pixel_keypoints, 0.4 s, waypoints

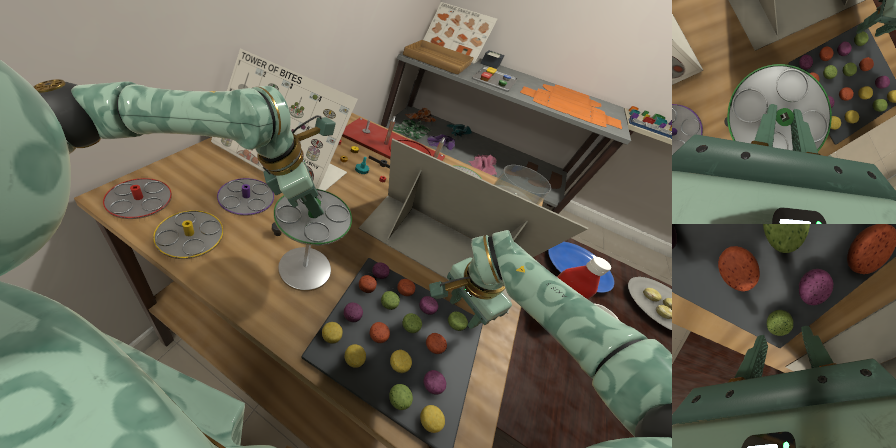R 272 183 660, 7 62 78, -41 -70 59, 49. L -41 -36 598, 33 54 77, 30 72 -63, 21. Base. Camera 605, 16 -70 -70

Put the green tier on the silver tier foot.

R643587500 L447477637473534624470517611 B500500500
